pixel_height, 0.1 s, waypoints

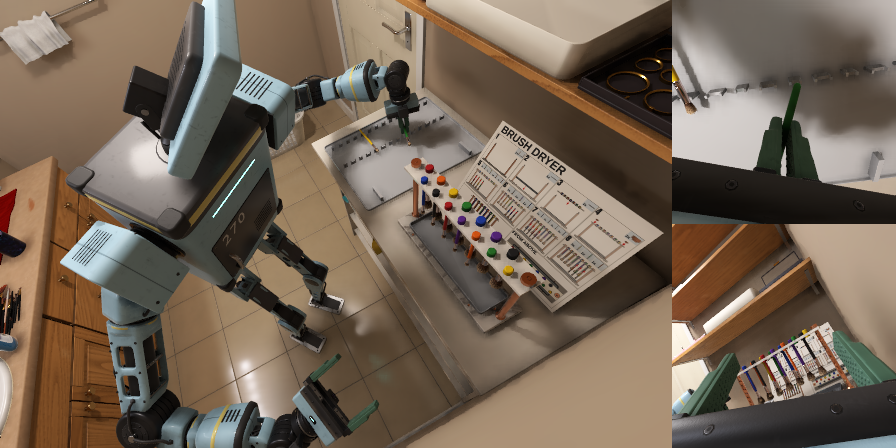R -104 684 75, 77 -45 45, 61 31 -73, 99. L 90 829 927, 8 99 -10, 99 -7 8, 7. Base. Camera 906, -17 82 54, 98 20 0

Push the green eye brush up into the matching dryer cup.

R352382222499500499500 L401153071495535483493 B500500500
